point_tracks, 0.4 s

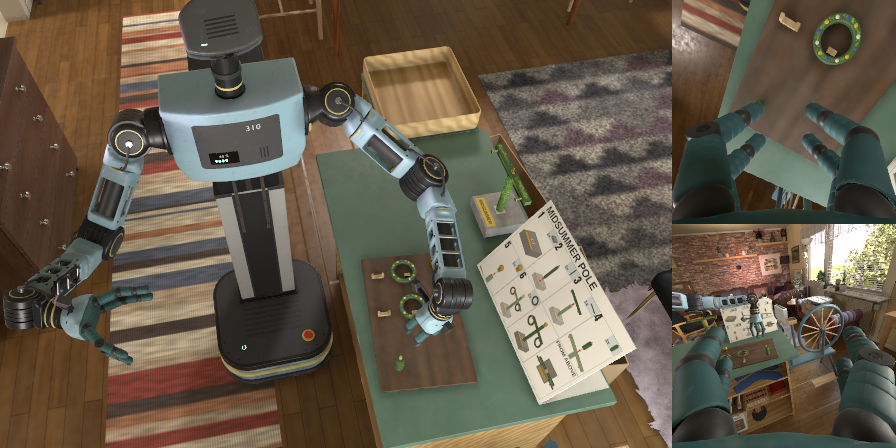R -391 194 1123, 99 14 -3, -14 86 -49, 112, tips 19 -66 131, 19 66 131, -19 66 131, -19 -66 131. L 212 261 1420, -18 51 84, 82 -39 41, 40, tips 19 28 131, 19 -28 131, -19 -28 131, -19 28 131. Base. Camera 1444, -1 -59 -81
0: (72.6, 314.2, 1.126)
1: (143.3, 292.0, 1.155)
2: (122.3, 356.3, 1.090)
3: (0.019, -0.066, 0.131)
4: (0.019, 0.066, 0.131)
5: (-0.019, 0.066, 0.131)
6: (-0.019, -0.066, 0.131)
10: (437.1, 310.8, 1.319)
11: (430.4, 323.9, 1.432)
12: (411.9, 335.3, 1.408)
13: (0.019, 0.028, 0.131)
14: (0.019, -0.028, 0.131)
15: (-0.019, -0.028, 0.131)
16: (-0.019, 0.028, 0.131)
base: (0.000, 0.000, 0.000)

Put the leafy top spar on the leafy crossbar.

0: (72.4, 314.2, 1.126)
1: (143.1, 292.0, 1.155)
2: (122.2, 356.3, 1.090)
10: (411.0, 334.7, 1.316)
11: (415.4, 349.4, 1.423)
12: (396.2, 362.5, 1.403)
